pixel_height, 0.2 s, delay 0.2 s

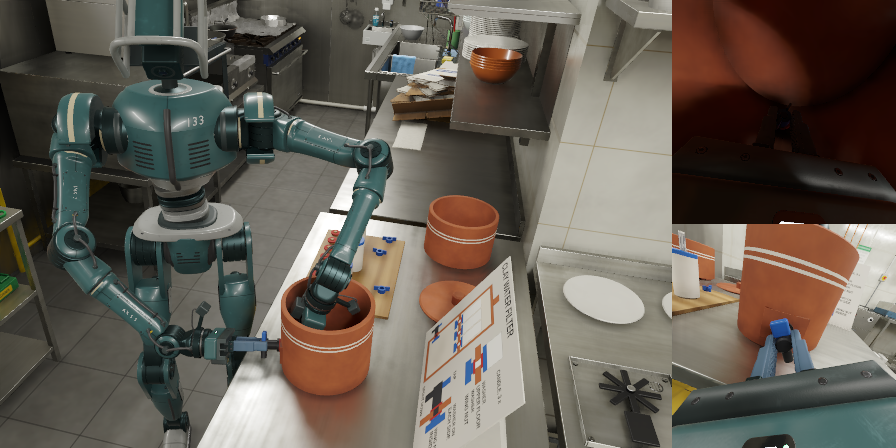R -129 870 918, 100 -1 -1, -1 -48 -88, 21. L -53 859 917, -37 93 1, 0 1 -100, 19. Base. Camera 919, 2 51 86, 100 -4 0

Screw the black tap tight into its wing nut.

R261344048500500501516 L295341060500500500481 B500500500
